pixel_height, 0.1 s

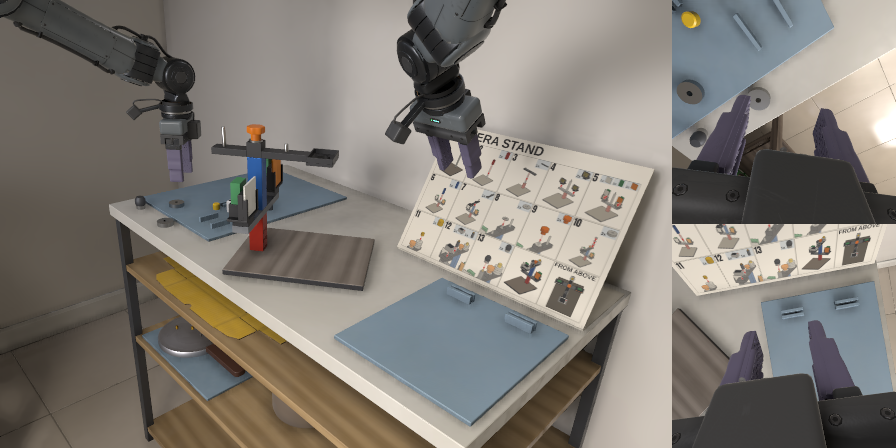R 206 234 811, 38 85 37, 69 0 -72, 43. L -329 366 1121, 0 100 0, -2 0 -100, 58. Base. Camera 511, 2 39 92, 100 -4 0

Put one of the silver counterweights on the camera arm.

R458162277 L174181115500469500500 B500500500
